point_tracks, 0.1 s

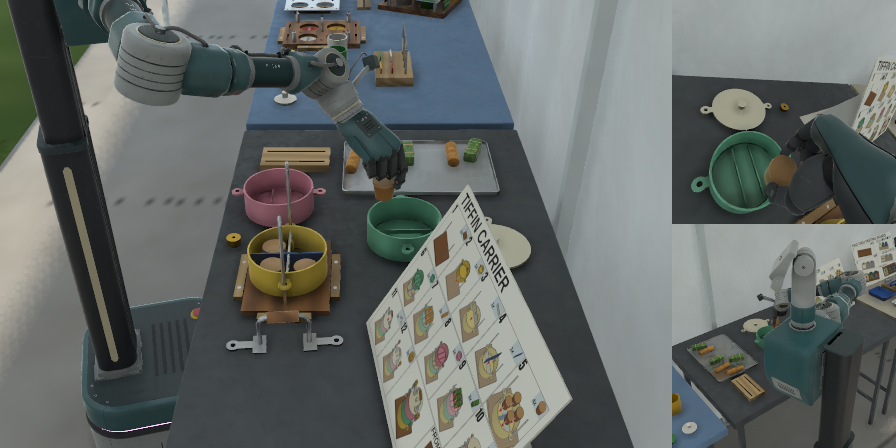R 92 -83 1368, 16 73 66, 71 38 -59, 22, tips 15 21 124, 15 71 125, 7 45 63, -10 43 56, -22 41 51. Base. Camera 867, -1 -82 -58
0: (377.9, 122.6, 1.288)
1: (377.0, 172.9, 1.380)
2: (394.5, 181.0, 1.355)
3: (0.015, 0.021, 0.124)
4: (0.015, 0.071, 0.125)
5: (0.007, 0.045, 0.063)
6: (-0.010, 0.043, 0.056)
7: (-0.022, 0.041, 0.051)
base: (0.000, 0.000, 0.000)

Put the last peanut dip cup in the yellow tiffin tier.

0: (357.9, 133.2, 1.267)
1: (361.3, 185.1, 1.354)
2: (372.4, 190.5, 1.338)
3: (0.016, 0.034, 0.121)
4: (0.017, 0.059, 0.123)
5: (0.007, 0.044, 0.064)
6: (-0.010, 0.044, 0.055)
